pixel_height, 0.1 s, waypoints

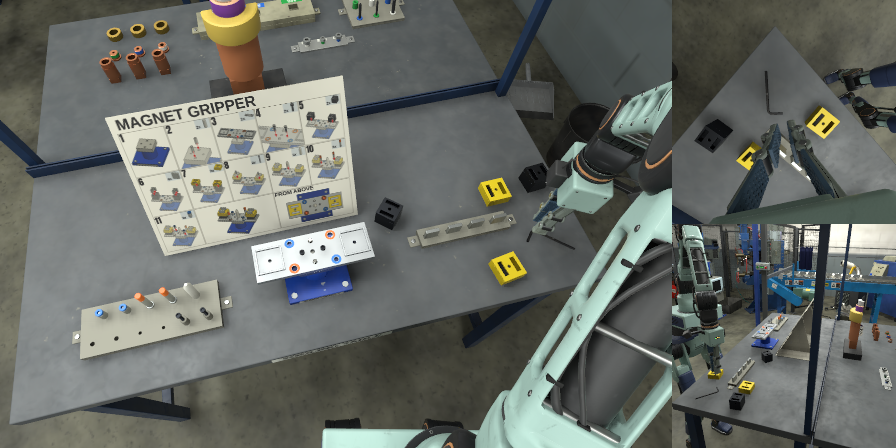R 403 730 380, -1 100 0, -28 0 -96, 15. Base. Camera 824, 0 89 46, 100 0 0

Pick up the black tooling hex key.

R560226054500528499500 B500501500
